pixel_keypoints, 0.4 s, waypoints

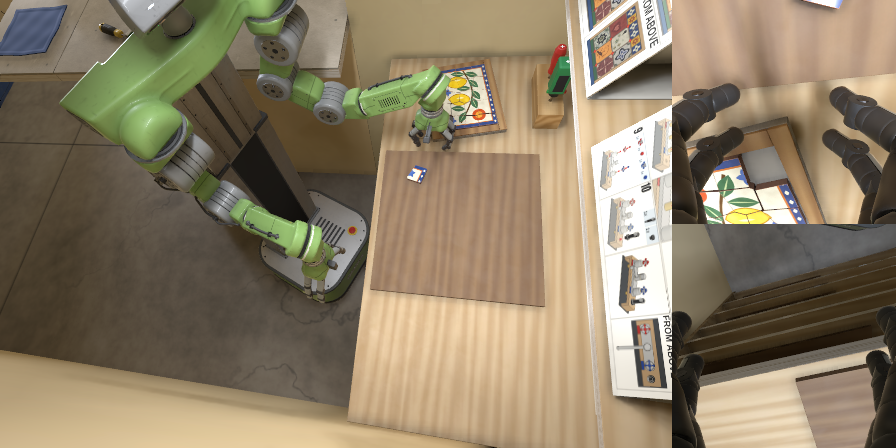R -26 133 1139, 18 38 91, 37 -88 30, 126, tips 18 -74 147, 18 74 147, -18 74 147, -18 -74 147. L 296 -257 1276, 22 37 90, -93 -19 30, 63, tips 18 39 146, 18 -39 147, -18 -39 147, -18 39 147. Base. Camera 2050, -18 -38 -91

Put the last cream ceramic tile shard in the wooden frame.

R480551500 L584379477570404481598419476t500499500i500500500r500500500 B500500500
